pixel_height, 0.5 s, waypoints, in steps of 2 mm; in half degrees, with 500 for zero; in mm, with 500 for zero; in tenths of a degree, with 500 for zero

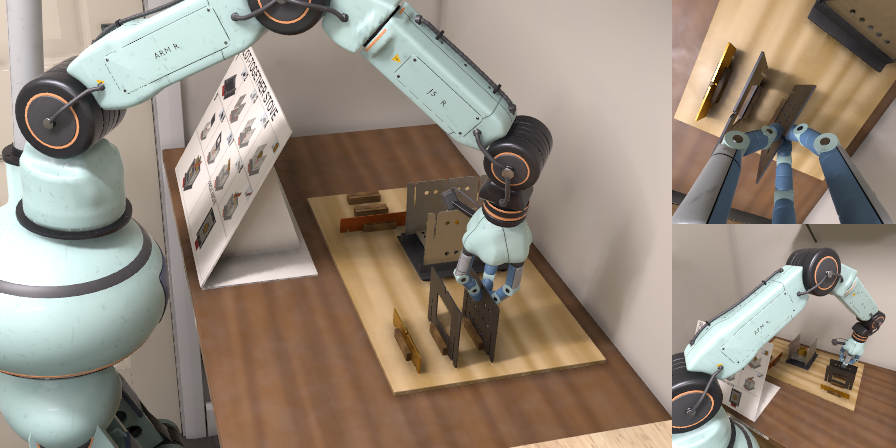R 224 783 1137, -5 98 20, 97 0 24, 0, tips 0 -9 147, 5 4 147, -6 4 147. Base. Camera 1697, 1 51 86, 100 -1 0

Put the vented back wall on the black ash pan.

R484263478498500497506t500515491i482488486m517490488
